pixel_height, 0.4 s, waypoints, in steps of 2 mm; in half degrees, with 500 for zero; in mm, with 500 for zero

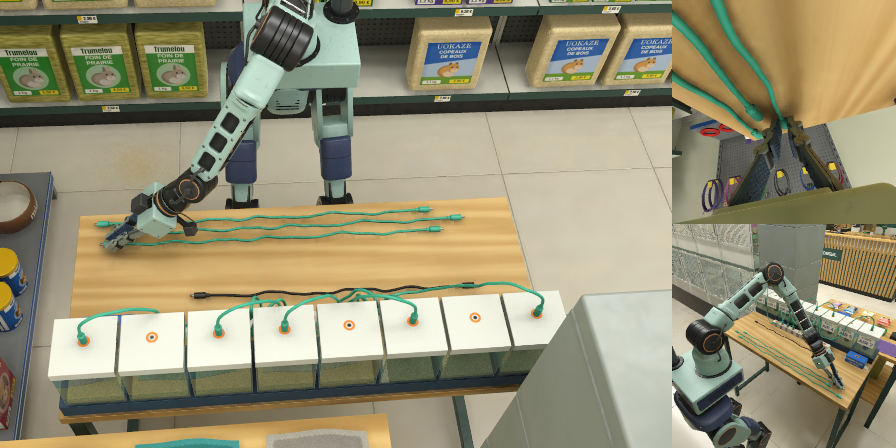R -400 1457 932, -70 71 -6, 8 0 -100, 12. Camera 2280, 5 82 56, 100 -6 0

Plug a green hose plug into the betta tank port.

R111227444493508492488
